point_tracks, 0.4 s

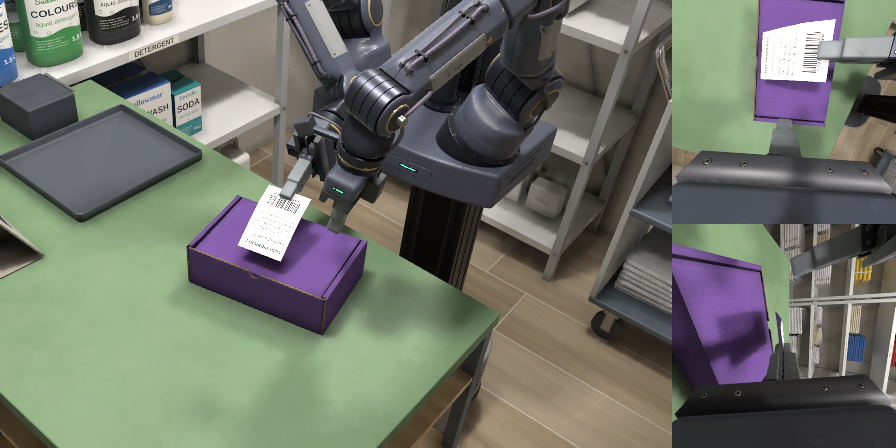R -76 -48 1197, -43 79 -44, -9 -52 -85, 0. L 1 -1 1122, -24 70 67, 42 -55 73, 0. Base. Camera 881, 8 -77 -63
0: (320.8, 137.4, 1.250)
1: (288.6, 196.2, 1.206)
2: (286.8, 189.3, 1.189)
10: (356.5, 161.6, 1.042)
11: (338.3, 218.6, 1.130)
12: (332.8, 225.9, 1.115)
base: (0.000, 0.000, 0.000)

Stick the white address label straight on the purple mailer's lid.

0: (321.5, 156.1, 1.290)
1: (290.4, 213.6, 1.246)
2: (288.7, 207.2, 1.229)
10: (291.6, 156.7, 1.104)
11: (291.0, 216.3, 1.187)
12: (284.9, 223.3, 1.172)
base: (0.000, 0.000, 0.001)
